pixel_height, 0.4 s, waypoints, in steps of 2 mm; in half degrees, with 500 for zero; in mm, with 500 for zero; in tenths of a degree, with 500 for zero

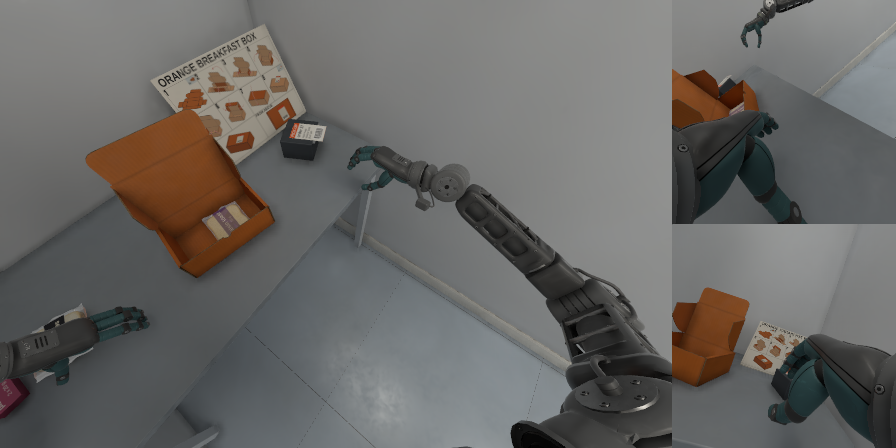R 62 491 426, -64 74 19, -54 -61 58, 50, tips 15 14 124, 21 79 125, 4 79 126, -13 80 121. L -468 558 19, -2 100 -5, -73 -4 -68, 96, tips 15 29 113, 21 -122 114, 4 -122 115, -13 -123 111. Base. Camera 1435, 0 87 49, 100 0 0

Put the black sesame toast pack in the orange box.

R358175472500500500501t500500500i500500500m500500500r500501500 L058342426505509508500t500500500i500500500r500501500 B500500500
